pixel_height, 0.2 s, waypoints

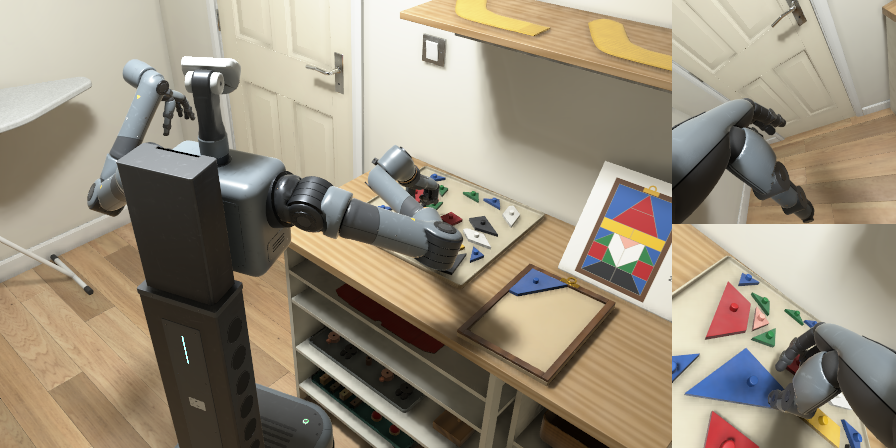R 213 1043 1579, 1 100 -1, 82 0 58, 14, tips 17 25 124, 25 68 125, 6 44 75, -13 40 66. L -507 877 1827, 0 100 0, -42 0 -91, 96, tips 17 13 122, 29 -106 123, 6 -107 125, -18 -107 121. Base. Camera 1105, -2 57 82, 100 3 0

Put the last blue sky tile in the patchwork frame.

R413207051501491501500t501500500i500500500m500500499r500500500 L177123228 B500500500
